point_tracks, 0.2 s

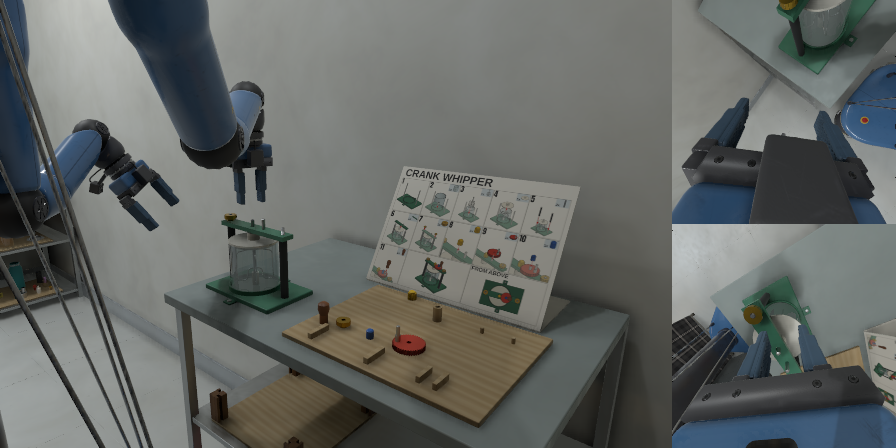R -198 -62 1133, 0 96 27, 84 -14 52, 40. L -413 -28 1155, 55 73 40, -20 58 -79, 94. Base. Camera 453, 0 -96 -27
0: (247.7, 144.7, 1.101)
1: (238.0, 198.0, 1.117)
2: (261.8, 195.1, 1.148)
10: (124.6, 172.0, 1.107)
11: (149.1, 225.1, 1.110)
12: (172.3, 198.2, 1.200)
base: (0.000, 0.000, 0.000)

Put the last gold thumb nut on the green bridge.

0: (269.3, 145.7, 1.091)
1: (258.5, 200.0, 1.102)
2: (283.1, 195.9, 1.144)
10: (124.9, 171.9, 1.107)
11: (149.4, 225.0, 1.110)
12: (172.5, 198.2, 1.200)
